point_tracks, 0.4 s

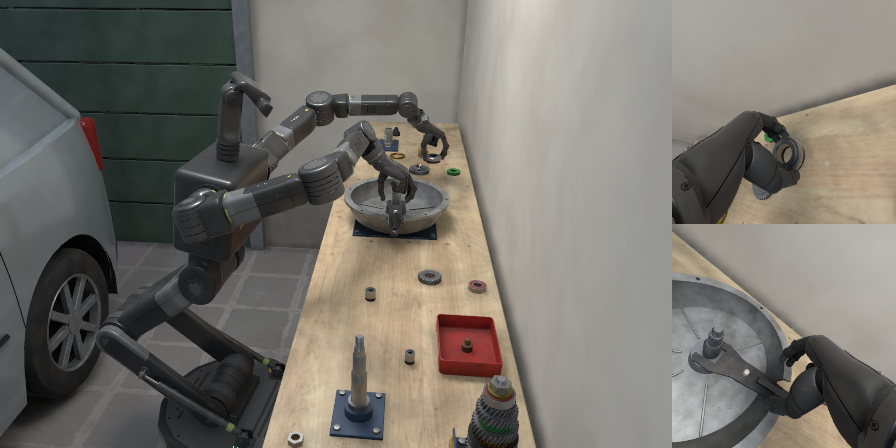R 177 -81 1760, 2 89 45, 100 2 -8, 56, tips 15 11 124, 24 82 126, 7 83 126, -10 40 66, -22 39 60. L 352 -245 2130, 1 89 45, -95 15 -28, 49, tips 15 -16 124, 24 -79 125, 6 -80 125, -9 -41 57, -21 -41 52. Base. Camera 845, -1 -90 -44
0: (395.1, 158.0, 1.706)
1: (381.4, 195.7, 1.763)
2: (407.0, 196.0, 1.757)
3: (0.015, 0.011, 0.124)
4: (0.024, 0.082, 0.126)
5: (0.007, 0.083, 0.126)
6: (-0.010, 0.040, 0.066)
7: (-0.022, 0.039, 0.060)
10: (434.7, 123.2, 2.077)
11: (423.7, 156.5, 2.121)
12: (440.8, 154.3, 2.140)
13: (0.015, -0.016, 0.124)
14: (0.024, -0.079, 0.125)
15: (0.006, -0.080, 0.125)
16: (-0.009, -0.041, 0.057)
17: (-0.021, -0.041, 0.052)
base: (0.000, 0.000, 0.000)

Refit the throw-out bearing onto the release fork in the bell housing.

0: (388.4, 158.8, 1.620)
1: (374.2, 198.4, 1.677)
2: (401.0, 198.8, 1.671)
4: (0.024, 0.083, 0.125)
7: (-0.021, 0.039, 0.060)
10: (430.9, 108.0, 2.005)
11: (421.3, 142.3, 2.053)
12: (435.7, 141.0, 2.065)
13: (0.018, -0.051, 0.114)
14: (0.022, -0.060, 0.121)
15: (0.005, -0.061, 0.120)
16: (-0.010, -0.043, 0.056)
